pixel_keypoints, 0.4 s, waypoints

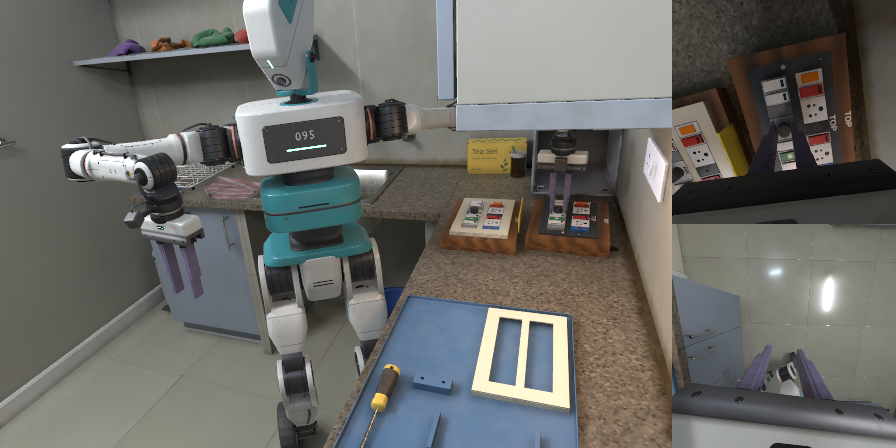R -313 136 1015, 11 91 39, -87 -11 49, 46. L 670 -55 1450, 11 91 39, 87 11 -49, 24. Base. Camera 666, -11 -91 -39

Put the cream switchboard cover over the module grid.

R338518500 L723410497731468495709466500 B500500500
